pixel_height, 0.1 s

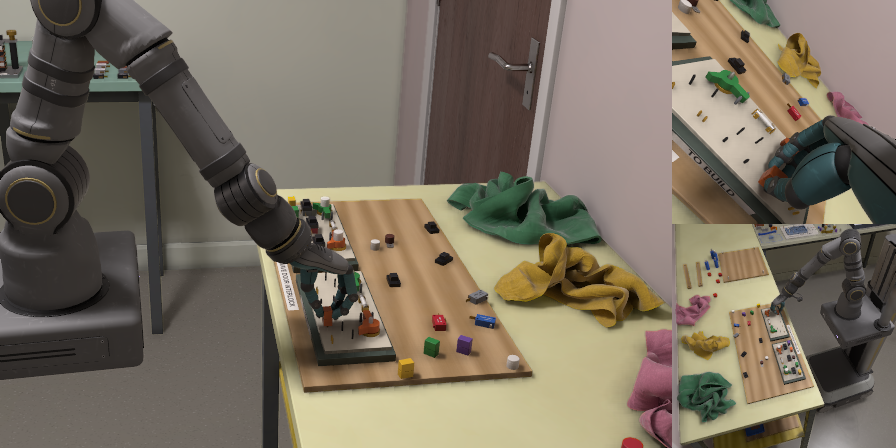R 13 623 1047, 4 100 1, 98 -4 20, 6, tips 12 30 104, 19 49 105, 3 49 104. Base. Camera 676, 2 43 90, 100 -4 0

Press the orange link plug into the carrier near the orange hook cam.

R325314044500500501494t503530485i498480491m501490496 B500500500
